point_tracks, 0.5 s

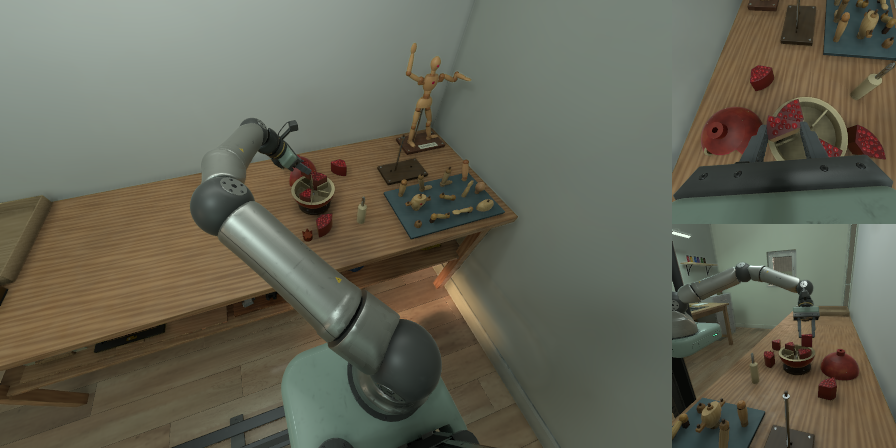R -112 -201 888, 53 24 82, 51 68 -52, 45. Camera 736, 0 -61 -79
0: (278.8, 149.3, 0.790)
1: (299.0, 160.4, 0.905)
2: (307.1, 170.8, 0.871)

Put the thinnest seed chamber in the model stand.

0: (278.7, 150.4, 0.793)
1: (299.4, 162.1, 0.905)
2: (306.3, 170.9, 0.877)
